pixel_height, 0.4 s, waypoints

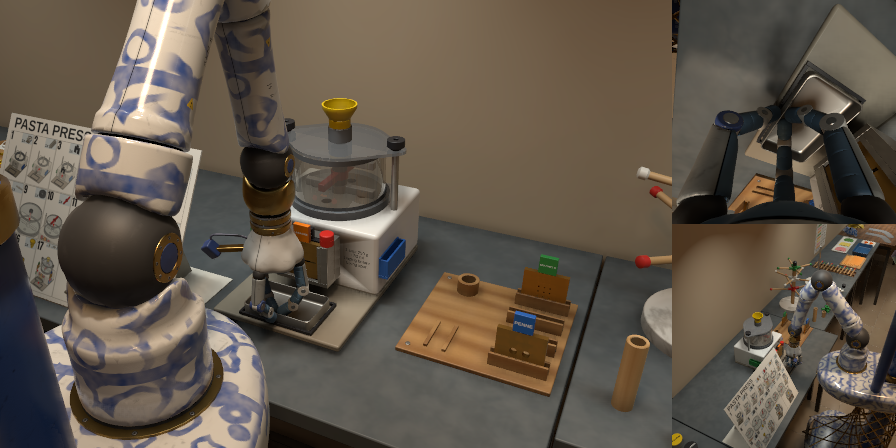R -104 614 838, -1 100 0, 45 1 89, 5, tips 0 -13 145, 7 5 144, -8 5 144. Base. Camera 654, -1 48 88, 100 2 0

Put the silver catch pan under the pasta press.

R290294074502500503517t500493501i509504502m492504501 B500500500
